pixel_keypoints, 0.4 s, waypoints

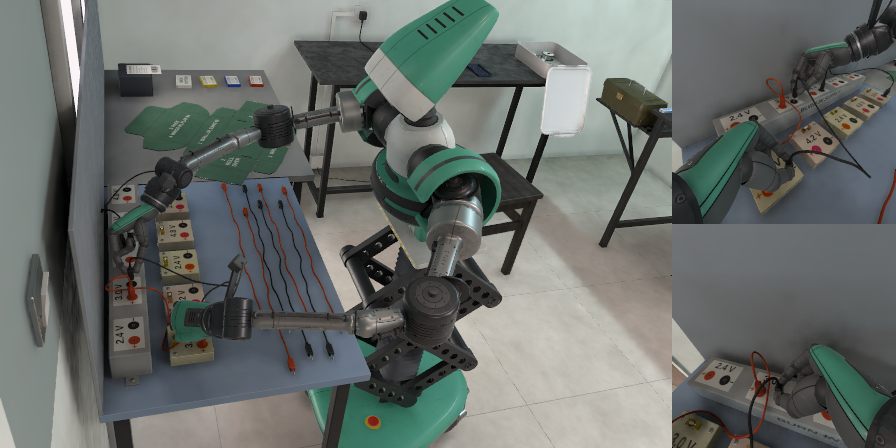R -429 91 1281, 8 100 0, -95 8 -29, 1, tips 14 36 124, 16 58 125, 7 45 63, -11 43 56, -22 41 51. L -276 188 1239, -4 27 96, 99 11 1, 1, tips 14 -35 125, 16 -58 126, 7 -44 66, -10 -42 58, -22 -40 53. Base. Camera 972, 12 -81 -58

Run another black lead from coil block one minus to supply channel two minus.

R290483504299568503291569505t501509497i501491497m500500501r500500500l501500501 L352631505367643505360642505t501491497i501510497m500500501r500500501l500500500 B500500500
